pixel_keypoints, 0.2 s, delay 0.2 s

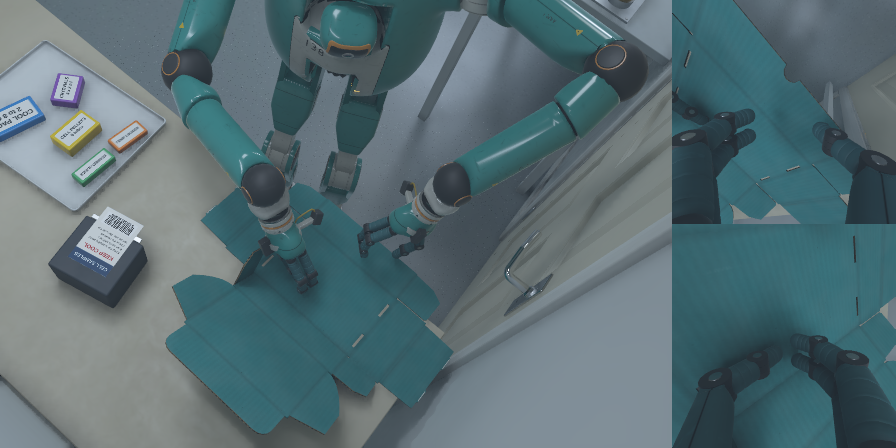R -69 106 1160, 22 73 65, 55 46 -70, 8, tips 0 -10 143, 12 15 147, -12 15 147. L 90 51 1188, -47 50 73, 88 17 45, 58, tips 0 38 145, 12 -37 146, -12 -37 146. Base. Camera 1963, 17 -42 -89

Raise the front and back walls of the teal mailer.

R446517505457573510469591500t500483506i500501500m500500500 L582490522564530527532537516t500500500i500500500m500500500 B500500500
